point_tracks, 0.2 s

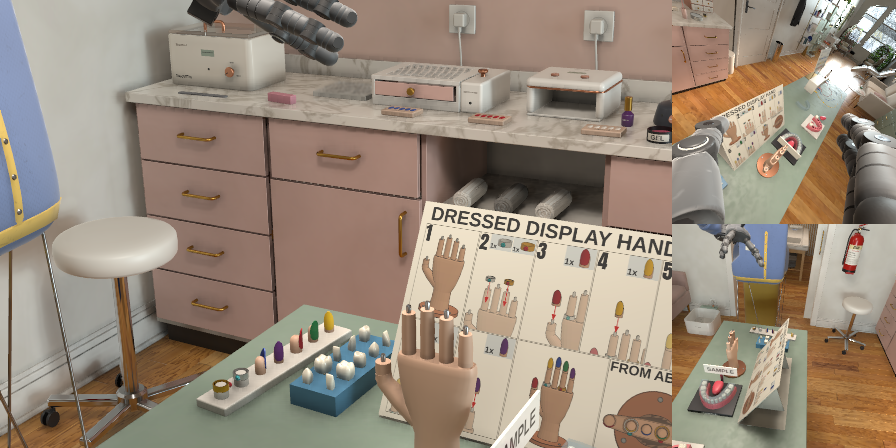R -11 -211 1180, 88 47 7, 8 0 -100, 150, tips 0 -86 179, 15 86 180, -15 86 180. Camera 715, -3 -94 -33
0: (232.3, -12.5, 1.172)
1: (320.2, 51.3, 1.265)
2: (330.6, 24.3, 1.096)
3: (0.000, -0.086, 0.179)
4: (0.015, 0.086, 0.180)
5: (-0.015, 0.086, 0.180)

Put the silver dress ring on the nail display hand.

0: (224.0, 14.1, 1.199)
1: (309.5, 74.0, 1.293)
2: (317.0, 59.2, 1.126)
3: (0.000, -0.087, 0.177)
4: (0.015, 0.085, 0.178)
5: (-0.015, 0.085, 0.178)
